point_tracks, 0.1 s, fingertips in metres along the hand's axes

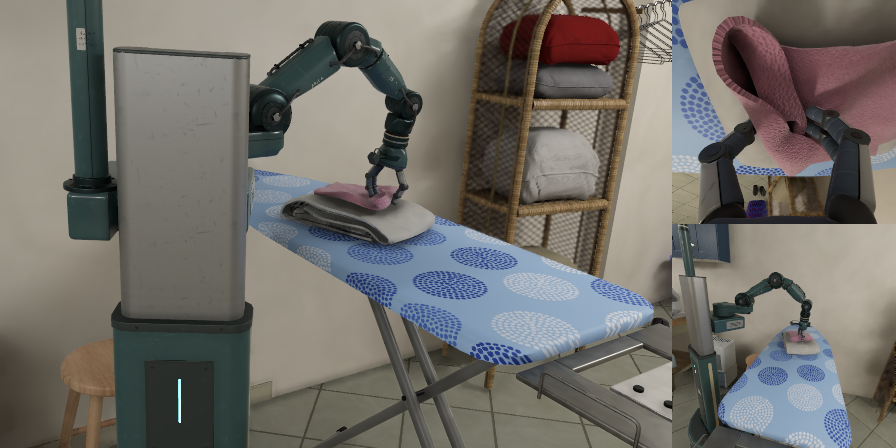R 115 -68 1631, -17 92 36, -78 -35 51, 44, tips 0 -30 122, 10 28 123, -10 28 123. Camera 1385, 6 -96 -29
0: (393.1, 146.4, 1.587)
1: (394.1, 198.9, 1.614)
2: (372.1, 190.1, 1.647)
3 thumb: (0.000, -0.030, 0.122)
4 index: (0.010, 0.028, 0.123)
5 middle: (-0.010, 0.028, 0.123)

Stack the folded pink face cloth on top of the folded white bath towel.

0: (394.4, 146.5, 1.586)
1: (394.4, 198.7, 1.614)
2: (374.1, 190.6, 1.644)
3 thumb: (0.000, -0.026, 0.122)
4 index: (0.010, 0.025, 0.123)
5 middle: (-0.010, 0.025, 0.123)
